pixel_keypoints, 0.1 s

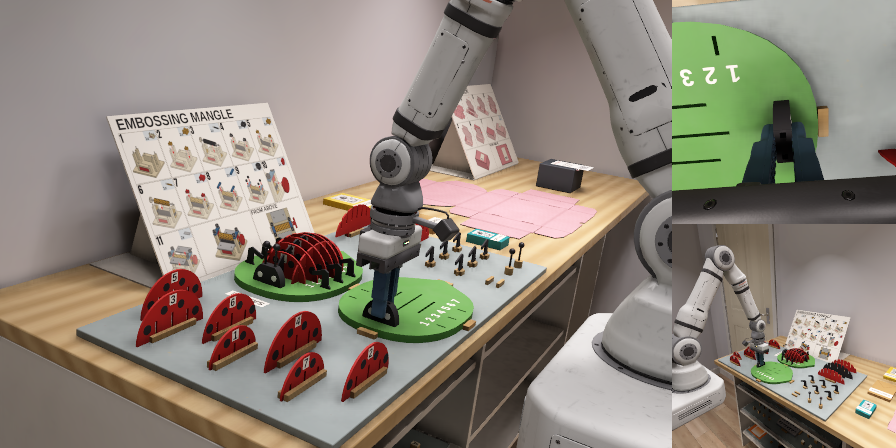R 70 123 1067, -10 95 29, -53 19 -82, 13. Base. Camera 459, 10 -95 -28

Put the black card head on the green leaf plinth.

R555509501553617505538629496 B500500500
